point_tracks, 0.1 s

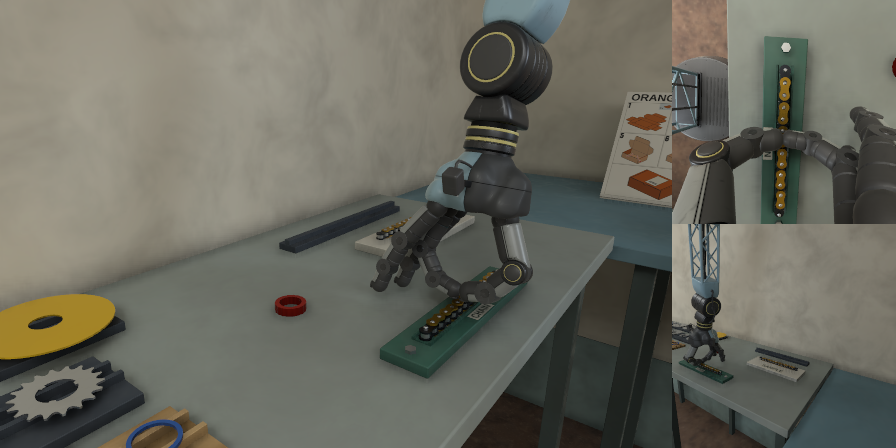R 150 89 599, -17 98 12, -77 -21 60, 0, tips 0 -13 157, 30 95 176, 0 8 160, -30 95 176. Camera 1159, 0 -95 -30
0: (477.3, 199.2, 0.585)
1: (464.8, 297.6, 0.593)
2: (449.8, 292.8, 0.605)
3: (0.000, -0.013, 0.157)
4: (0.030, 0.095, 0.176)
5: (0.000, 0.008, 0.160)
6: (-0.030, 0.095, 0.176)

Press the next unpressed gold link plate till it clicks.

0: (476.1, 208.0, 0.587)
1: (463.6, 305.9, 0.596)
2: (448.7, 300.9, 0.608)
3: (0.000, -0.012, 0.157)
4: (0.030, 0.107, 0.170)
5: (0.000, 0.006, 0.158)
6: (-0.030, 0.107, 0.170)
